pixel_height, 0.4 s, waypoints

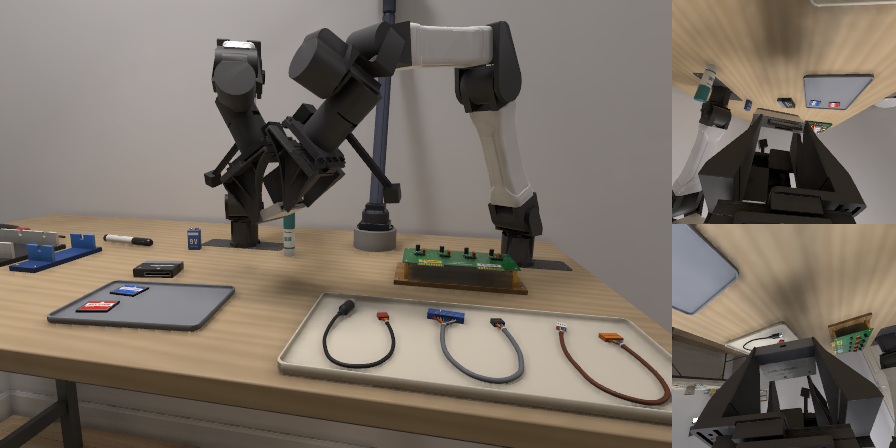R -110 111 655, 48 84 -27, 47 1 88, 69. L -53 87 620, -63 71 31, -45 0 -89, 54. Camera 235, 0 19 98, 100 -1 0

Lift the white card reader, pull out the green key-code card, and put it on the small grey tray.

R266212124500500500490 L296202147500500501500
